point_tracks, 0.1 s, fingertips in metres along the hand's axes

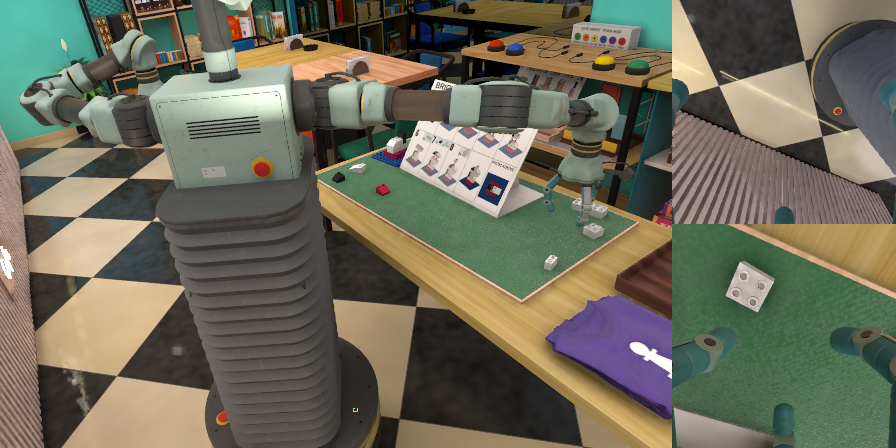R 567 -32 1129, 8 85 52, -90 29 -34, 77, tips 0 -47 147, 40 23 147, -40 23 147. L -507 -273 1394, 10 85 52, 100 -8 -5, 142, tips 0 82 147, 71 -41 147, -71 -41 147. Base. Camera 702, -10 -85 -52
0: (581.4, 163.9, 1.067)
1: (586.2, 204.1, 1.146)
2: (556.7, 215.5, 1.113)
3 thumb: (0.000, -0.047, 0.147)
4 index: (0.040, 0.023, 0.147)
5 middle: (-0.040, 0.023, 0.147)
10: (151.3, 90.3, 1.331)
11: (190.4, 128.0, 1.390)
12: (136.9, 133.2, 1.398)
13 thumb: (0.000, 0.082, 0.147)
14 index: (0.071, -0.041, 0.147)
15 middle: (-0.071, -0.041, 0.147)
base: (0.000, 0.000, 0.000)

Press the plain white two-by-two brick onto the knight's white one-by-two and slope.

0: (599.5, 167.0, 1.058)
1: (603.7, 207.0, 1.137)
2: (574.5, 219.0, 1.104)
4 index: (0.041, 0.023, 0.146)
5 middle: (-0.041, 0.023, 0.147)
10: (151.1, 90.3, 1.331)
11: (190.3, 128.0, 1.390)
12: (136.8, 133.2, 1.398)
